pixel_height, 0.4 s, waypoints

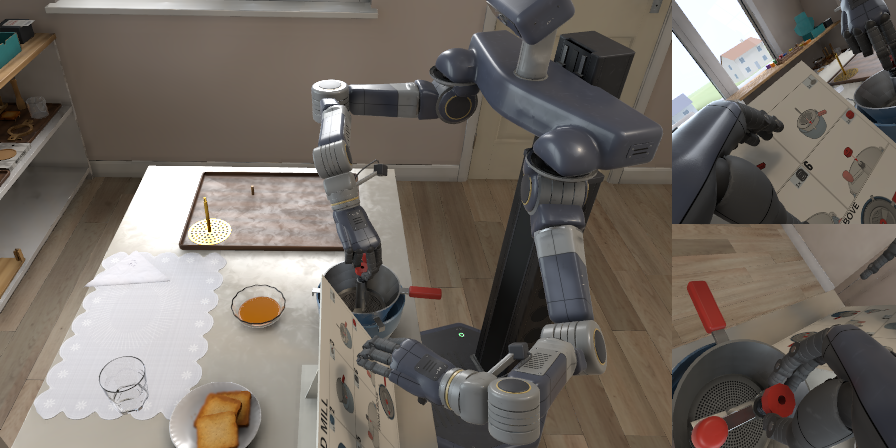R 72 809 915, -1 100 0, 49 1 -87, 23, tips 14 27 124, 25 63 126, 7 67 125, -10 43 56, -22 42 51. L 116 771 610, -29 87 41, 70 48 -52, 96, tips 15 12 123, 21 -106 124, 4 -106 125, -13 -107 122, -28 -104 102. Base. Camera 992, 1 61 80, 100 -2 0

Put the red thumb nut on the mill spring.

R362266181499569499485t505521494i498489496m500491497r500499500l501499500 L397371221 B500500500
